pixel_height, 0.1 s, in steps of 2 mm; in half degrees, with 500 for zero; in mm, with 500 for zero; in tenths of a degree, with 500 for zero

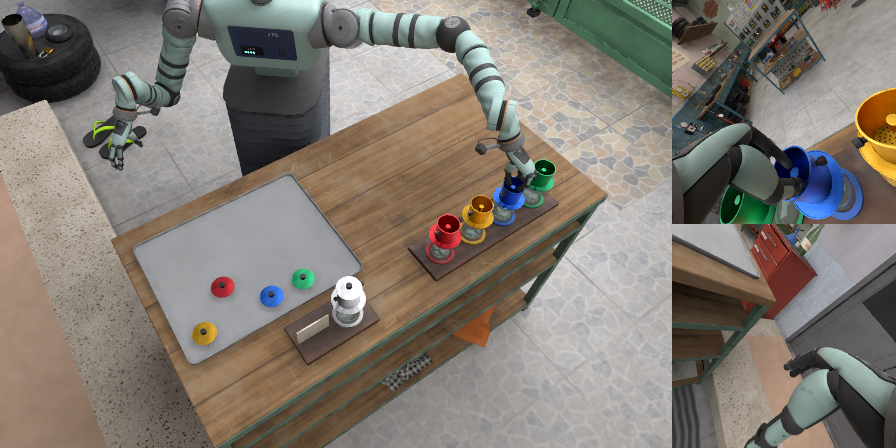R -606 1166 1053, 0 100 0, -44 0 -90, 81, tips 13 -10 103, 18 89 104, 3 90 105. L 464 1056 855, 0 100 0, -79 0 62, 8, tips 13 -25 104, 13 -53 106, 6 -38 56. Base. Camera 1961, 0 82 57, 100 0 0

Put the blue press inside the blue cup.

R129155397 L515180460500500500501t500500500i500500500m500500502 B500500500
